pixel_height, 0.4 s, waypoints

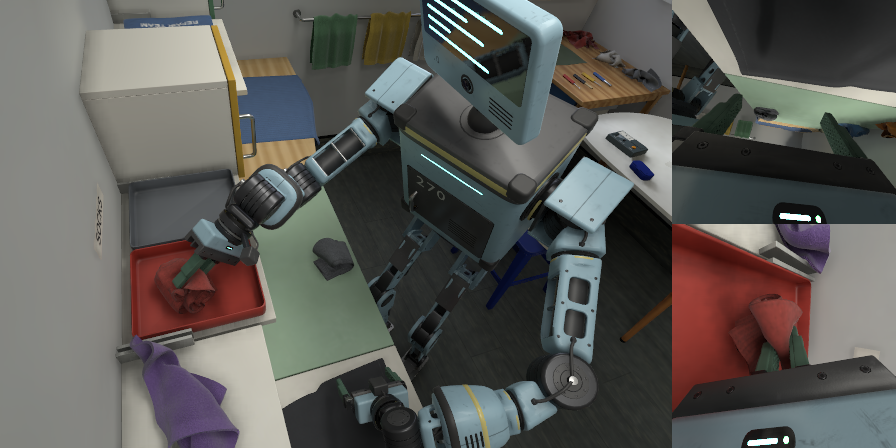R -218 657 410, -62 59 -52, -45 -81 -38, 14. L 159 933 344, -20 67 72, -96 0 -27, 110. Base. Camera 1012, 7 75 66, 100 -10 0

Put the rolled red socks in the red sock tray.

R189280351500499499496 L364378079 B500500500
